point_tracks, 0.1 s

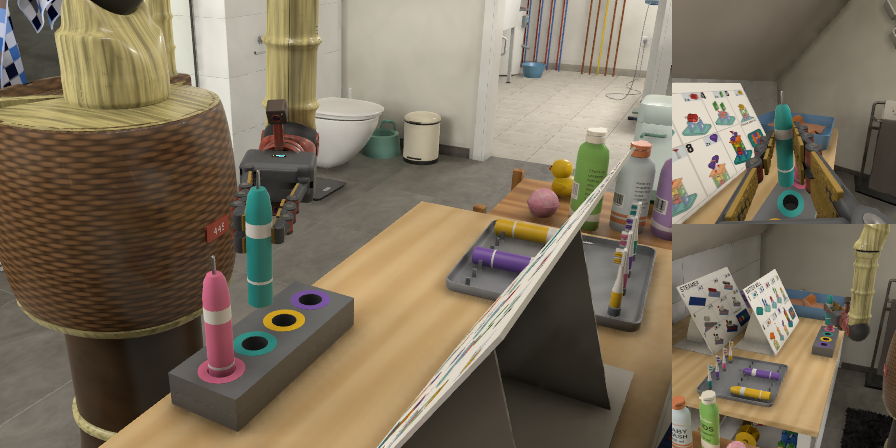R -80 3 721, -5 43 -90, -100 -5 3, 26. Base. Camera 1262, 0 -92 -39
0: (274.9, 183.7, 0.829)
1: (281.7, 227.2, 0.720)
2: (238.6, 225.1, 0.721)
base: (0.000, 0.000, 0.000)

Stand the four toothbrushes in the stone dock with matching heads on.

0: (269.1, 206.6, 0.836)
1: (266.8, 248.5, 0.725)
2: (234.3, 247.0, 0.727)
